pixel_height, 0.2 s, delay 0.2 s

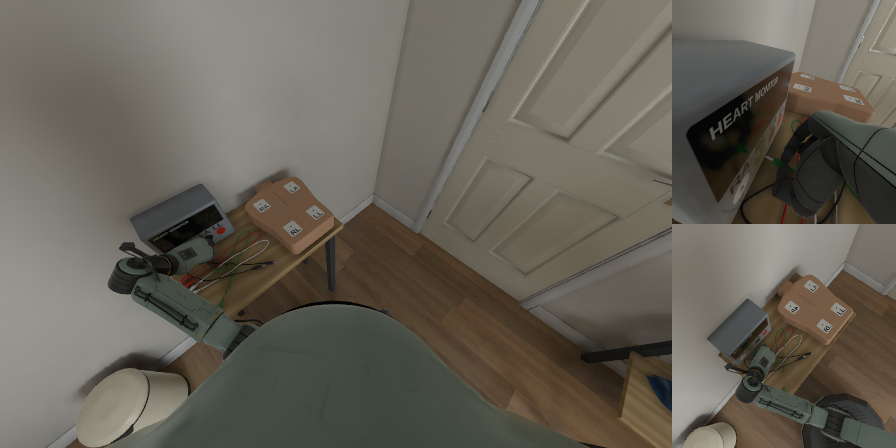R -480 709 389, -28 91 30, 73 0 69, 0, tips 23 44 129, 25 67 131, 8 54 74, -13 52 66. Base. Camera 749, 0 80 60, 100 0 0

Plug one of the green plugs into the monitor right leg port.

R202255038487505489501t502512494i502487492m500500500r500500500 B500500500
